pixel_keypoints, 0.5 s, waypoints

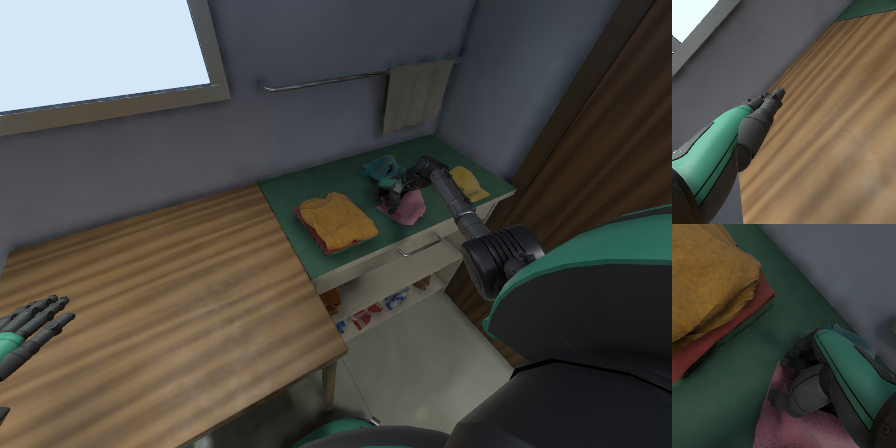R 156 -55 857, -3 70 72, -63 -57 53, 20, tips 15 22 124, 15 72 125, 6 43 74, -10 40 66, -22 39 59. L -464 228 433, -9 54 84, 22 83 -51, 29, tips 56 -104 74, 27 -144 97, 4 -153 102, -18 -145 97, -40 -122 85. Base. Head -29 43. Camera 1374, 3 -70 -72

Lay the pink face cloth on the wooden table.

R554429504553480500542468506t500500500i500500500m500500499r500500500l500500500 L140695500209731503218686497t500500500i500500500m500501500r500500500l500500500 B500500500
